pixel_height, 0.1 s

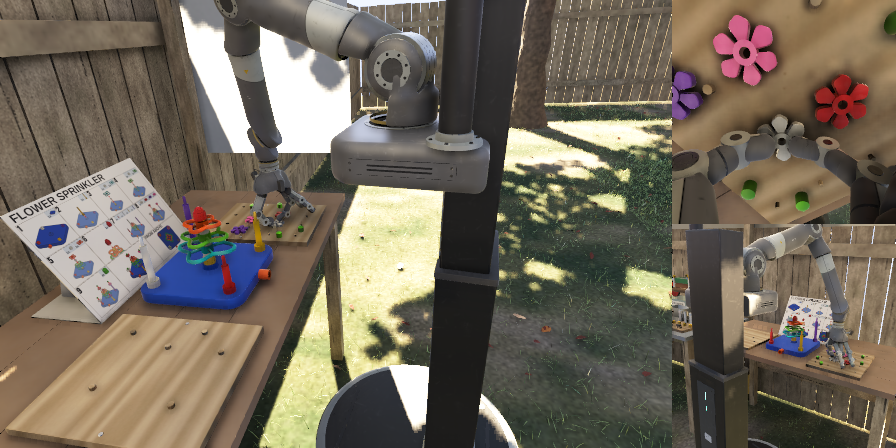R -222 546 1181, 0 100 0, 76 0 65, 12, tips 0 -21 158, 30 124 158, 0 15 160, -30 123 158. Base. Camera 559, -2 43 90, 100 5 0

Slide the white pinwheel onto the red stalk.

R275221012500500500488t500504498i500492506m500494496r500492506 B500500500
